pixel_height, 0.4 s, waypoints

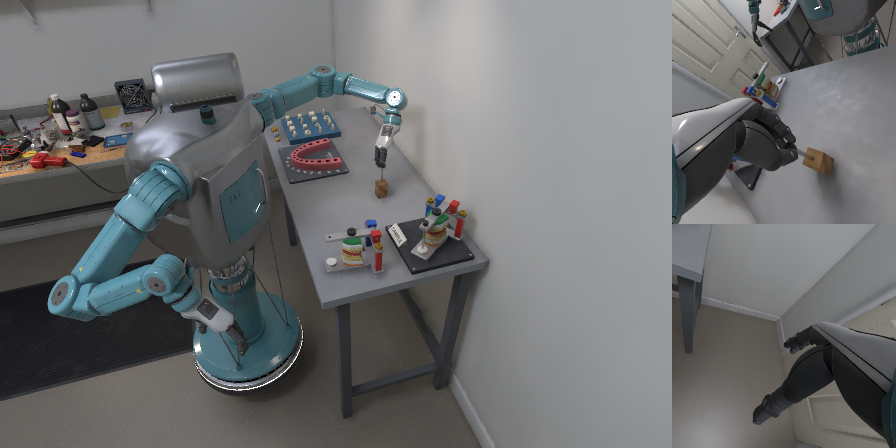R -302 851 593, -8 100 4, 92 9 -39, 96, tips 15 -12 123, 21 106 124, 4 106 125. L 135 818 1293, 0 100 0, 35 0 94, 7, tips 15 -35 124, 24 -57 125, 6 -57 125. Base. Camera 963, -2 65 76, 100 4 0

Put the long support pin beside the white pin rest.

R222337112 L376153210500486500493t502488496i499506498m500506497 B500500500
